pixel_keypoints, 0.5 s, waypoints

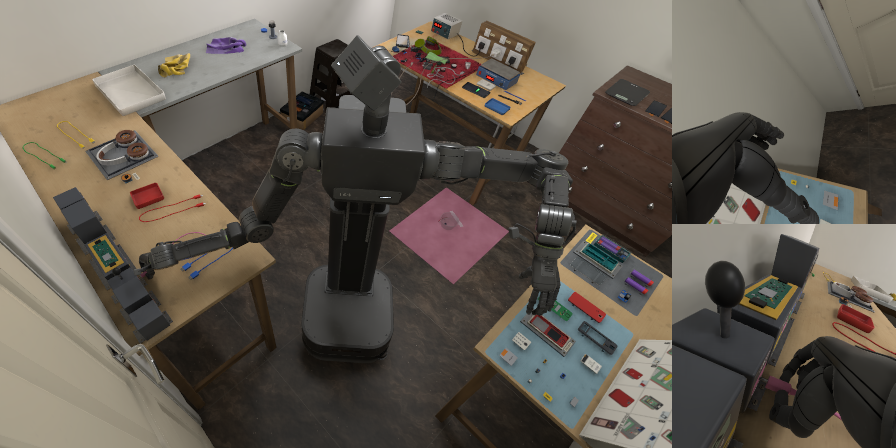R -650 172 1345, -32 75 58, -61 -63 47, 1, tips 13 28 90, 17 47 92, 5 38 53, -9 36 47, -18 35 43. L 482 175 992, -4 62 79, 6 -78 62, 81, tips 13 10 103, 18 -89 104, 3 -90 105, -11 -90 102, -24 -88 86. Base. Camera 1213, 4 -62 -79

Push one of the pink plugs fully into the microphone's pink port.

R311537500311576502310572498t502509495i501489494m500500499r500500500l500500500 L710565499683576499693630500 B500500500
